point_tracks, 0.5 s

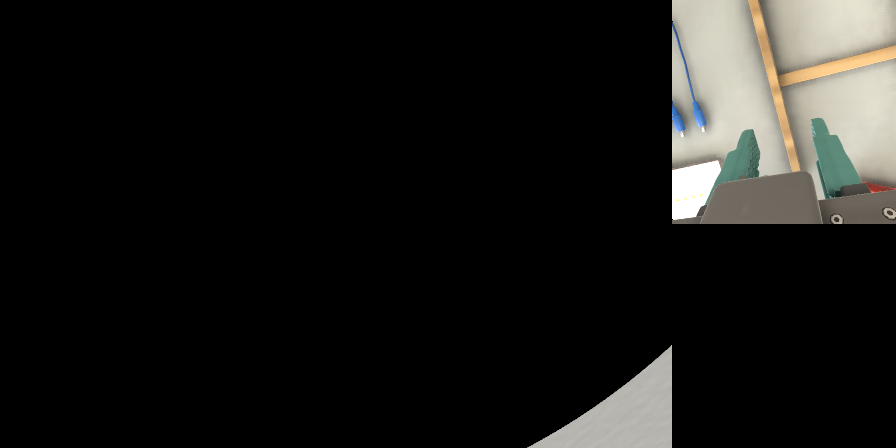R -437 -15 1208, -5 80 60, 100 2 6, 50. Base. Camera 537, 2 -93 -36
0: (196.8, 187.4, 1.136)
1: (192.5, 218.2, 1.206)
2: (214.0, 218.6, 1.210)
base: (0.000, 0.000, 0.000)

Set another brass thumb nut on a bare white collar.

0: (196.7, 187.4, 1.136)
1: (192.5, 218.2, 1.206)
2: (213.9, 218.6, 1.210)
base: (0.000, 0.123, 0.000)
